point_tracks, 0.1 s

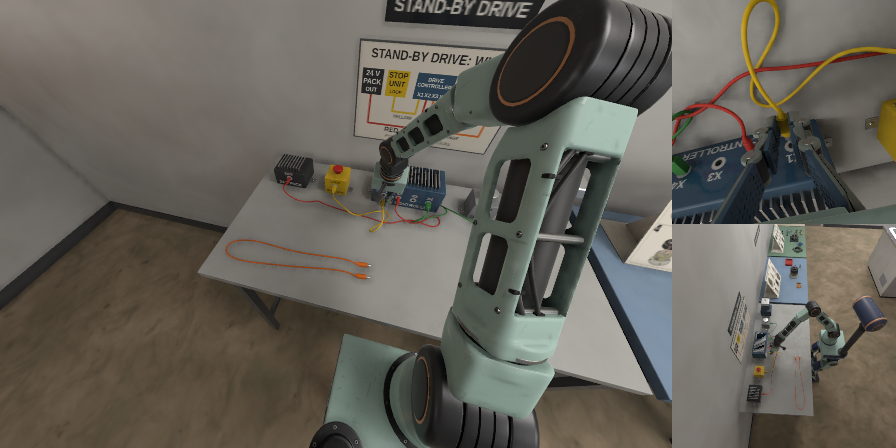R 168 -83 800, 7 35 93, -97 -21 15, 13. Base. Camera 643, 0 -61 -79
0: (386.9, 182.4, 0.688)
1: (386.7, 200.7, 0.798)
2: (377.3, 198.9, 0.803)
base: (0.000, 0.000, 0.000)

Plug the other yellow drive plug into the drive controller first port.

0: (387.0, 180.9, 0.696)
1: (384.9, 198.7, 0.807)
2: (379.3, 197.6, 0.810)
